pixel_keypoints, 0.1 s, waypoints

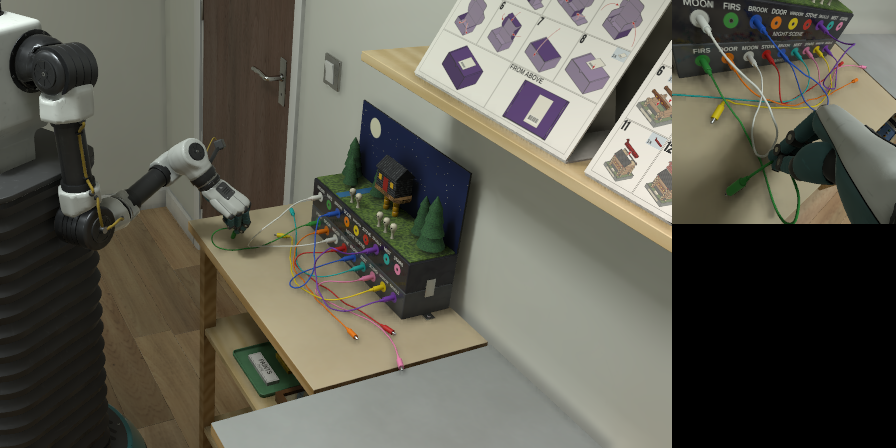R -238 9 2061, 4 76 65, 89 27 -37, 0, tips 16 44 125, 25 50 126, 7 46 124, -10 43 56, -22 42 51. Base. Camera 1067, 8 -88 -47

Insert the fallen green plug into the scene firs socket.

R398476499400530499407533499t502524490i495486495m497492496r500500500l501499501 B500500500
